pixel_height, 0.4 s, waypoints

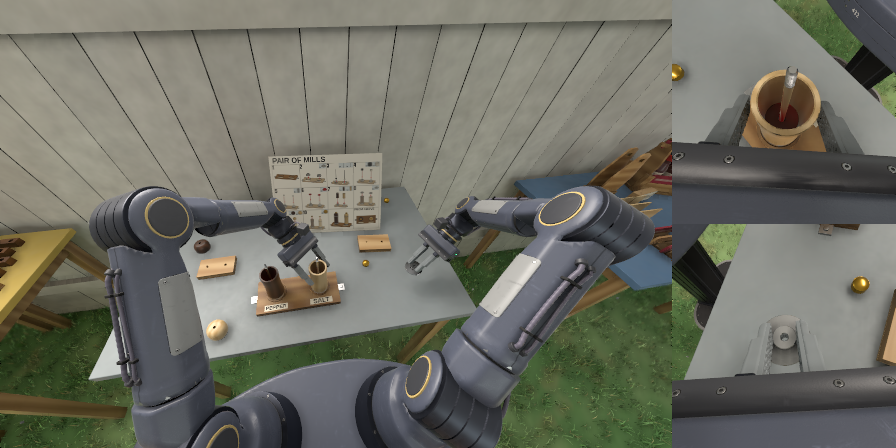R 248 601 384, -62 71 -33, -47 0 88, 23. L -55 593 352, 57 71 -42, -59 0 -81, 66. Base. Camera 697, 0 73 68, 100 0 0

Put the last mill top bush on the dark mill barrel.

R374254163500512501477 L309263122500499500500 B500500500
